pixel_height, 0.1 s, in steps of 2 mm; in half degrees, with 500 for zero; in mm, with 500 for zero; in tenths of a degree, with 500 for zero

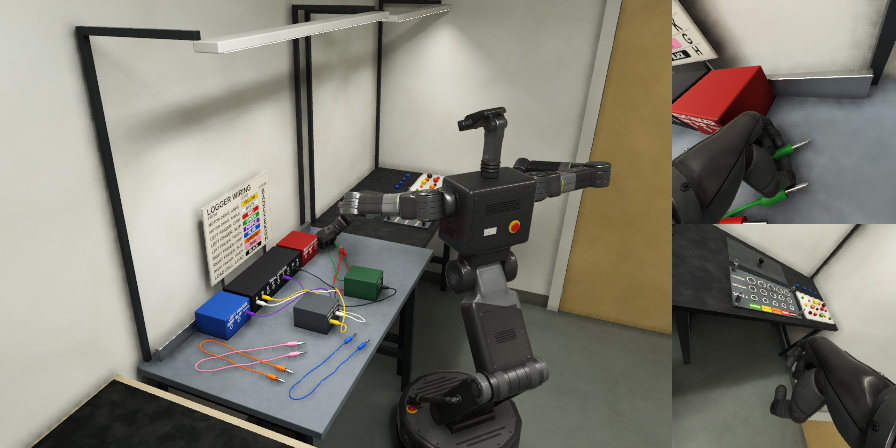R 728 948 2236, 0 100 0, -45 0 89, 16, tips 17 25 106, 17 69 107, 6 44 74, -10 40 66, -22 39 60. L -63 1131 2163, -7 95 31, 97 0 24, 6, tips 18 -32 105, 18 -62 107, 6 -43 73, -10 -40 66, -21 -39 59. Base. Camera 1947, 0 43 90, 100 1 0

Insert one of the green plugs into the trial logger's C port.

R495201500500500500501t500500500i500500500m500500501r500500500l500500500 L323245408500500500494t502485493i503515492m500500497r500500497l501499498
